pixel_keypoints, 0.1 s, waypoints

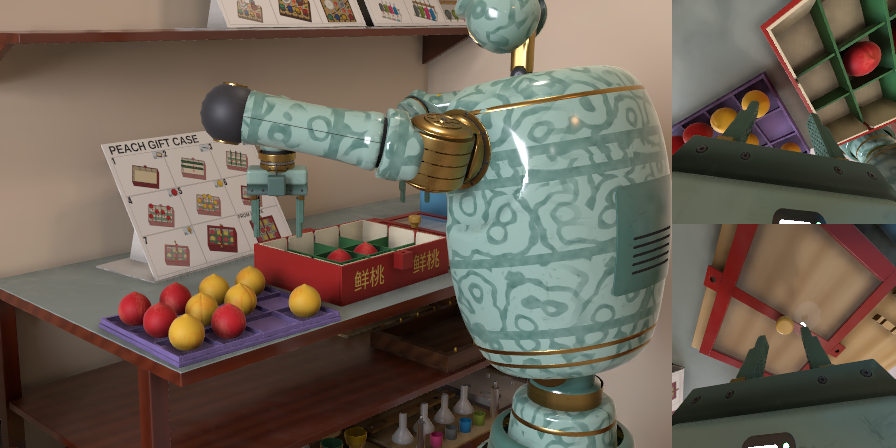R 189 -65 2182, 0 97 23, 100 1 -1, 46. L -109 12 1719, -1 96 27, 100 0 2, 68. Base. Camera 523, 0 -97 -22

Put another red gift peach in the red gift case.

R579384500564458500591458500 L426419492451514488403514488 B500500500
